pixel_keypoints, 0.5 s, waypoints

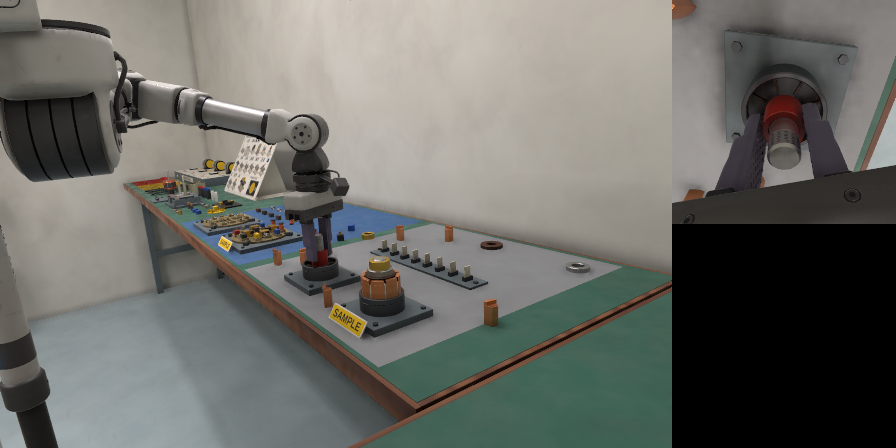R -32 53 866, 8 97 23, -64 23 -73, 30. Base. Camera 305, -8 -97 -23

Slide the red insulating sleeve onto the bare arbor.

R476450501493536505471550497
